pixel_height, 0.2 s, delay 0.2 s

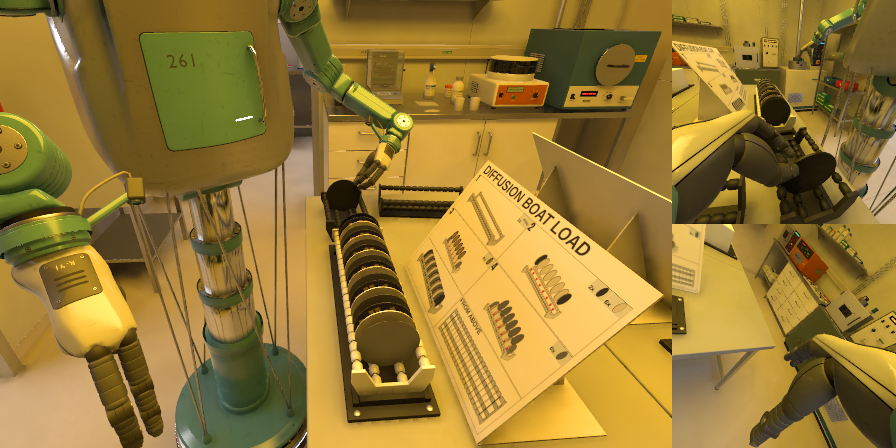R -198 305 226, 0 100 0, 64 0 -77, 96, tips 15 -12 123, 21 106 124, 4 106 125. L 67 405 955, -69 71 -16, -16 6 98, 8, tips 15 -35 124, 21 -58 125, 4 -58 125. Base. Camera 517, 0 50 87, 100 -1 0

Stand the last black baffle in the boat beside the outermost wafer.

L353185099500500500499t500500500i500500500 B500500500
